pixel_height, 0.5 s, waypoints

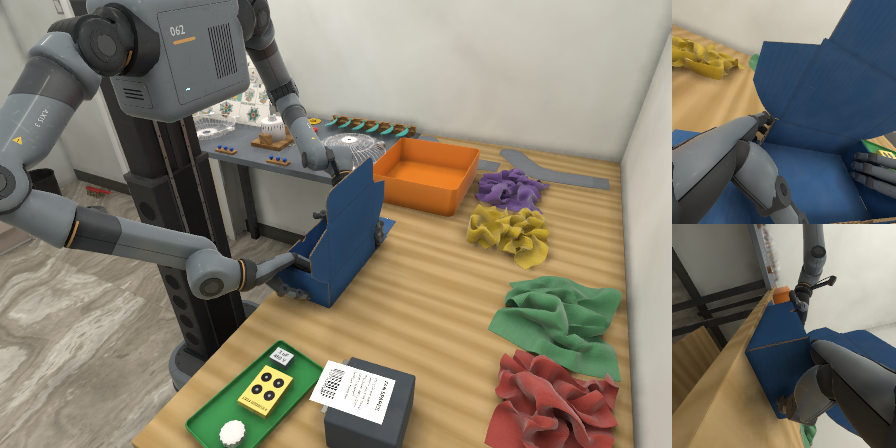R -91 613 663, 68 73 -10, 47 -33 82, 4, tips 11 37 121, 24 55 123, 6 60 124, -14 64 122. L -4 586 846, -42 53 -73, -90 -21 37, 96, tips 17 37 106, 32 -130 106, 6 -132 107, -20 -131 104. Base. Camera 639, -2 55 83, 100 4 0

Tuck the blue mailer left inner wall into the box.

R304293018499501501496t507513497i500494498m500496498r500494498 L344230053505502507500t494497500i500502501m500500500r500500500 B500500501
